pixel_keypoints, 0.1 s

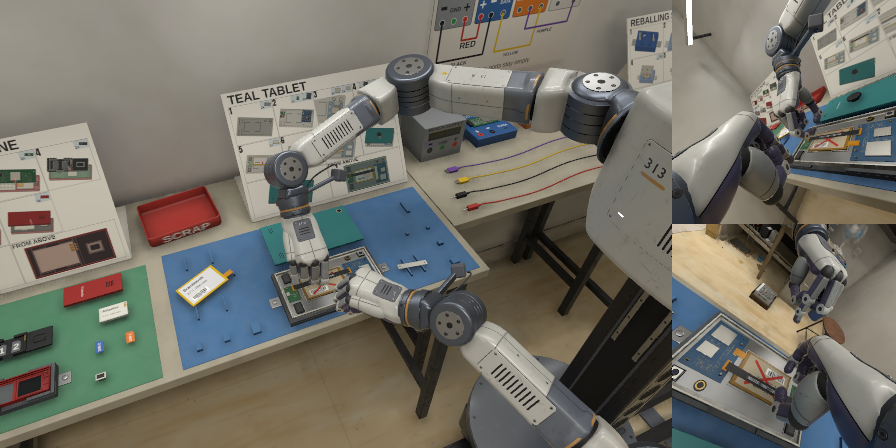R -42 103 942, 0 72 69, 36 64 -68, 11, tips 17 29 107, 17 65 108, 6 43 74, -10 40 66, -22 39 60. L 21 139 852, -49 40 77, 72 68 10, 0, tips 21 -44 80, 18 -45 123, 6 -43 74, -10 -41 66, -22 -39 60. Base. Camera 772, 0 -72 -69

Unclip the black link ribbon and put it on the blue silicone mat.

R461518495462570498468590494t500499500i500500500m500500500r500500500l500499499 L548582500514617500506606500t500499499i500499500m500500500r500500500l500500500 B500500500
